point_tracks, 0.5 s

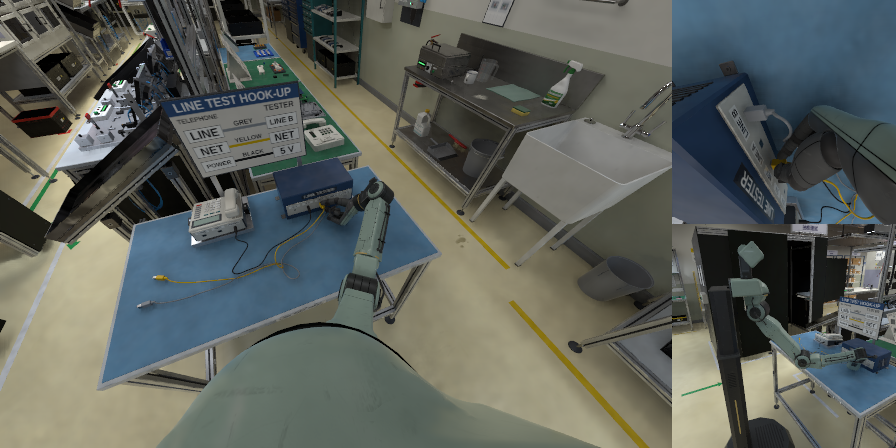R -45 -75 923, -91 -25 34, 3 76 65, 0, tips 17 44 148, 21 69 151, 8 54 76, -13 51 68. Base. Head -12 50. Camera 716, 0 -64 -77
0: (351.0, 211.6, 0.882)
1: (323.8, 202.8, 0.917)
2: (324.1, 206.8, 0.930)
3: (0.017, 0.044, 0.148)
4: (0.021, 0.069, 0.151)
5: (0.008, 0.054, 0.076)
6: (-0.013, 0.051, 0.068)
base: (0.000, 0.000, 0.000)
head: (-0.201, 0.878)

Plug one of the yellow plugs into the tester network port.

0: (349.6, 209.9, 0.885)
1: (322.5, 201.1, 0.919)
2: (322.8, 205.1, 0.932)
3: (0.023, 0.073, 0.135)
4: (0.028, 0.034, 0.135)
5: (0.008, 0.053, 0.077)
6: (-0.013, 0.052, 0.068)
